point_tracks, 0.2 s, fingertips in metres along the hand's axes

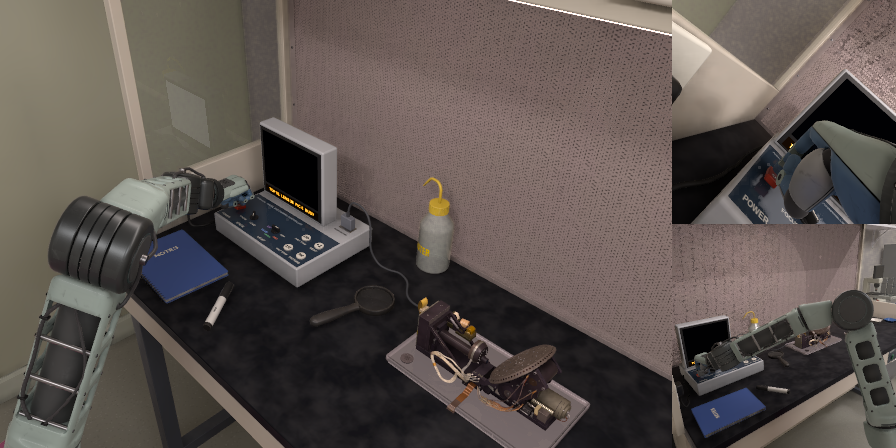R -224 -49 1442, 26 54 80, 53 -77 34, 0, tips 18 37 67, 14 43 105, 5 36 63, -8 34 55, -18 32 50. Camera 837, 1 -83 -56
0: (219.3, 171.8, 1.345)
1: (237.9, 205.7, 1.438)
2: (242.8, 199.2, 1.445)
3 thumb: (0.018, 0.037, 0.067)
4 index: (0.014, 0.043, 0.105)
5 middle: (0.005, 0.036, 0.063)
6 ring: (-0.008, 0.034, 0.055)
7 little: (-0.018, 0.032, 0.050)

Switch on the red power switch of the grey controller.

0: (219.4, 172.3, 1.346)
1: (237.9, 206.2, 1.439)
2: (242.8, 199.8, 1.445)
4 index: (0.015, 0.037, 0.103)
5 middle: (0.005, 0.036, 0.064)
